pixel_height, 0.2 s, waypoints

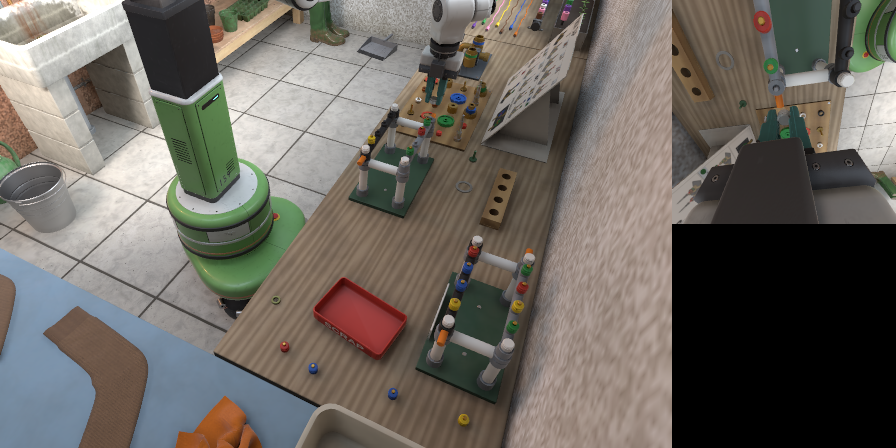R 260 637 1032, -1 100 0, -92 0 39, 18. Base. Camera 837, 1 74 68, 100 -1 0

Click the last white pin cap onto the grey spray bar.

R433101206500504500482 B500500500
